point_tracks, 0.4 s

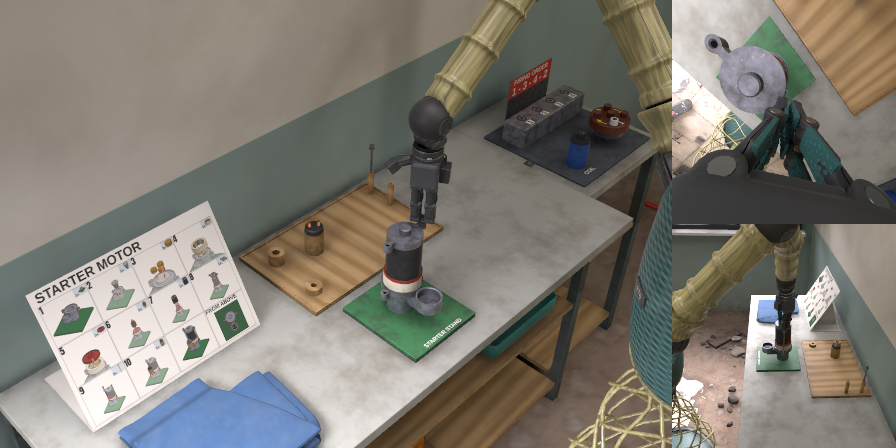R 184 -23 1825, 0 79 61, 23 -60 77, 3. Camera 1358, 0 -78 -62
0: (425.8, 165.3, 1.752)
1: (421.1, 215.6, 1.817)
2: (422.8, 209.2, 1.834)

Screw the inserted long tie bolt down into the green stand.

0: (426.1, 165.9, 1.751)
1: (418.4, 213.9, 1.822)
2: (426.4, 211.2, 1.829)
